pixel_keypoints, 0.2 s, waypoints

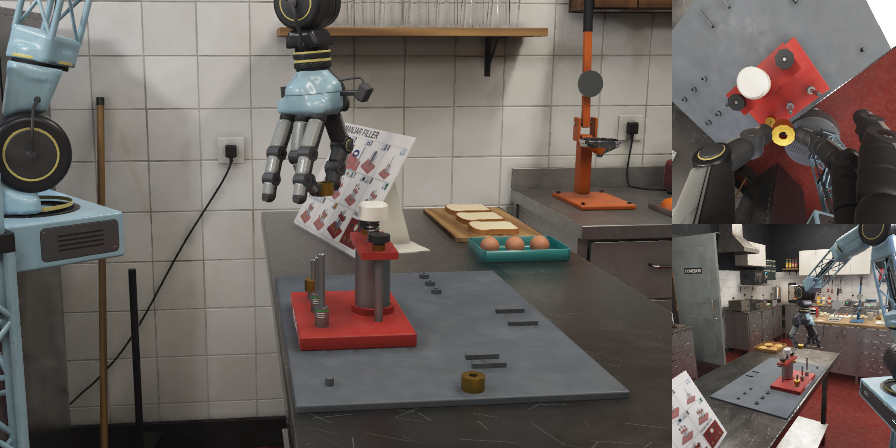R -22 -71 1401, 8 98 21, -58 21 -78, 25, tips 0 -26 175, 30 98 175, 0 22 177, -30 98 175. Base. Camera 465, 0 -98 -20

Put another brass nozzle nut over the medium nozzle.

R473363503485471498473477507t500512496i500501500m500482493r500501500 B500500500
